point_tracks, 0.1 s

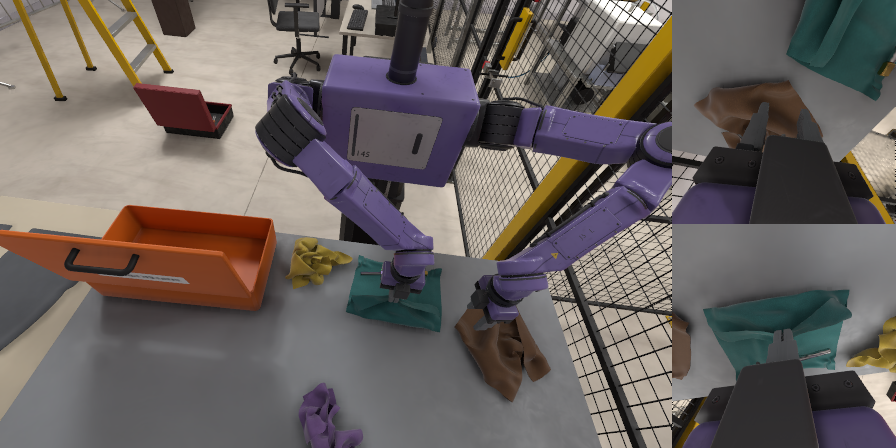R 149 185 793, -4 62 78, -99 -14 6, 1. L 348 226 756, -5 62 78, -3 -79 62, 43. Base. Camera 1657, 4 -62 -78
0: (403.1, 271.6, 0.699)
1: (397.1, 295.3, 0.792)
2: (388.8, 294.0, 0.794)
10: (499.3, 293.3, 0.662)
11: (472.7, 302.7, 0.776)
12: (480.7, 327.4, 0.737)
base: (0.000, 0.000, 0.000)

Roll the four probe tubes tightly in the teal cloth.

0: (404.8, 277.6, 0.673)
1: (398.9, 301.3, 0.767)
2: (389.3, 299.8, 0.768)
10: (499.3, 293.3, 0.662)
11: (472.7, 302.8, 0.776)
12: (480.8, 327.5, 0.737)
